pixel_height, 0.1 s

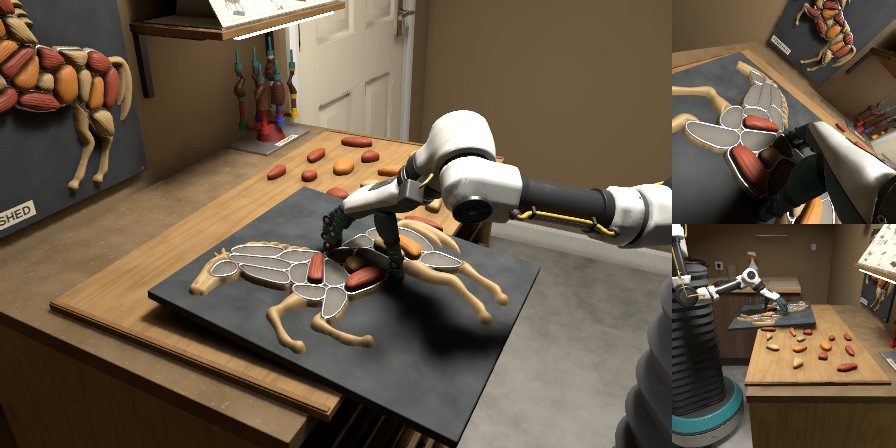R 33 425 683, -9 100 5, -86 -10 50, 96, tips 15 -9 124, 21 105 125, 4 107 124, -12 104 121, -28 102 104. Base. Camera 471, -1 47 88, 100 1 0

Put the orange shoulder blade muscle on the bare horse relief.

R363259044500500499491t500506501i500498500m500491501r500495501l500495503 B500500500
